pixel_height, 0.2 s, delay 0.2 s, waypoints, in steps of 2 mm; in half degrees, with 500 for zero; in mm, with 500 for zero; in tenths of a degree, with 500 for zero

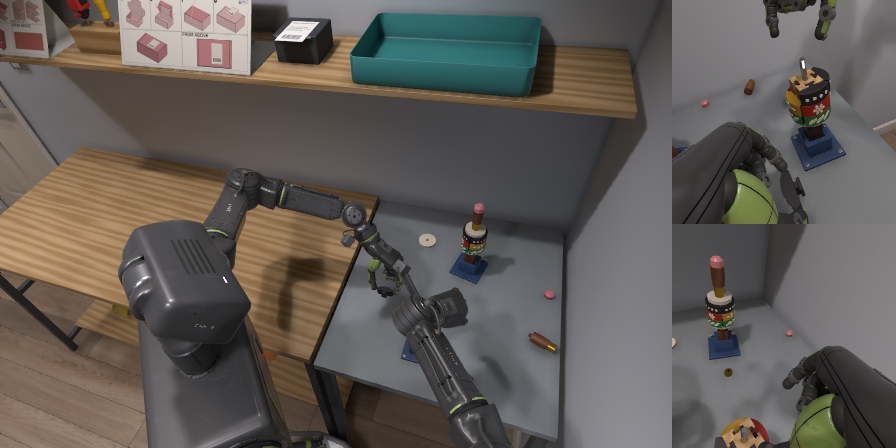R 142 893 565, -11 91 41, 95 -2 30, 40, tips 15 9 124, 15 85 126, 6 43 74, -10 40 66, -21 39 59. L 27 991 700, -13 93 -35, -94 0 34, 28, tips 15 -17 124, 15 -75 125, 6 -43 73, -10 -40 65, -22 -39 58. Base. Camera 1889, -8 72 69, 99 11 0

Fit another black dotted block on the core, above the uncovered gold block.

R446313485492462497499t500499500i500500500m500500500l500500500 L398285470500504500497t500498500i500501500m500499501r500500500l500500500 B500500499
